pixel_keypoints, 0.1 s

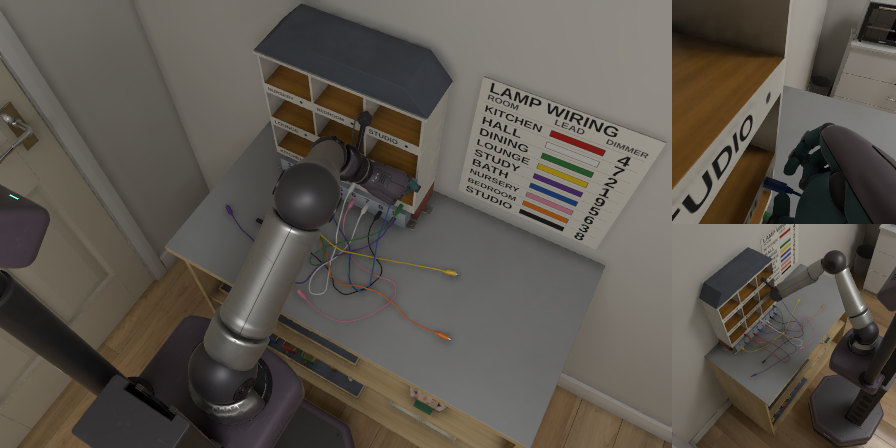R 149 -94 1376, 29 8 95, 87 40 -29, 10, tips 16 29 106, 18 64 108, 7 45 66, -10 42 58, -22 42 52. Base. Camera 1327, -5 -52 -85

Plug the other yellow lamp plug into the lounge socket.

R546435470551441474565451472t501500501i500501500m500500506r500497504l501499504 B500500500
